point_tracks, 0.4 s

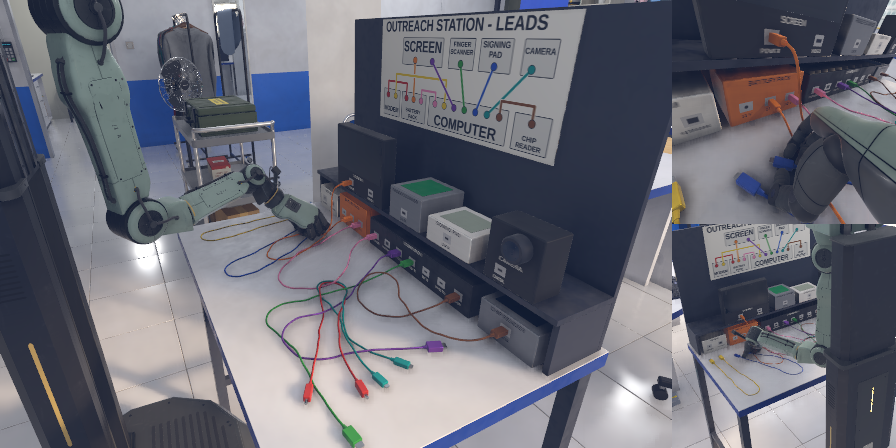R -73 26 1311, 21 64 74, 90 17 -40, 9, tips 23 37 128, 23 77 130, 8 53 89, -13 48 80. Camera 566, -1 -91 -42
0: (301.0, 205.8, 1.222)
1: (307.4, 230.7, 1.317)
2: (315.6, 232.3, 1.305)
3: (0.023, 0.037, 0.128)
4: (0.023, 0.077, 0.130)
5: (0.008, 0.053, 0.089)
6: (-0.013, 0.048, 0.080)

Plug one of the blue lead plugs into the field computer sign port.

0: (301.1, 206.0, 1.223)
1: (308.3, 231.1, 1.316)
2: (314.6, 232.4, 1.307)
3: (0.022, 0.041, 0.128)
4: (0.024, 0.072, 0.130)
6: (-0.013, 0.049, 0.079)
